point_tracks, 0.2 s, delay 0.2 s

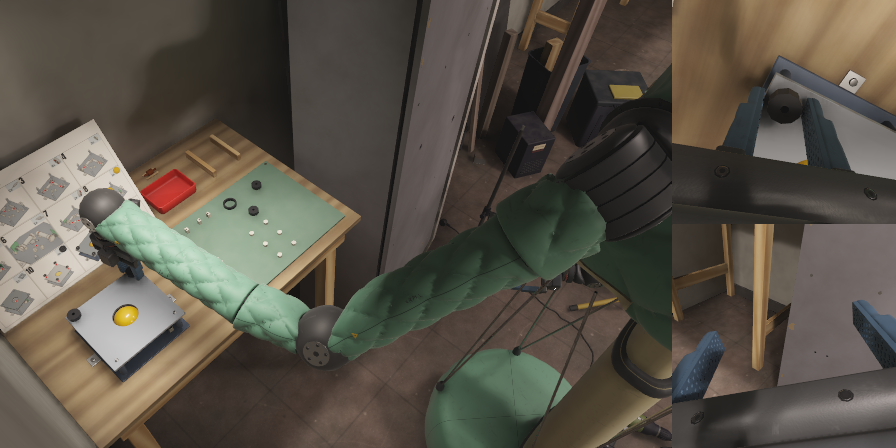R 513 122 1576, -98 -6 20, 12 -94 32, 110. L -460 104 1239, -3 63 78, 89 37 -26, 33. Base. Camera 1983, 3 -63 -78
0: (559.0, 268.8, 1.552)
1: (514.1, 287.9, 1.555)
2: (514.9, 244.0, 1.596)
10: (115.2, 237.0, 1.146)
11: (139.5, 274.1, 1.232)
12: (120.7, 264.7, 1.246)
base: (0.000, 0.000, 0.000)

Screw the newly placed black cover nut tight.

0: (559.0, 268.7, 1.552)
1: (514.1, 287.8, 1.555)
2: (514.9, 243.9, 1.596)
10: (115.4, 236.9, 1.146)
11: (142.2, 269.3, 1.240)
12: (118.1, 269.4, 1.238)
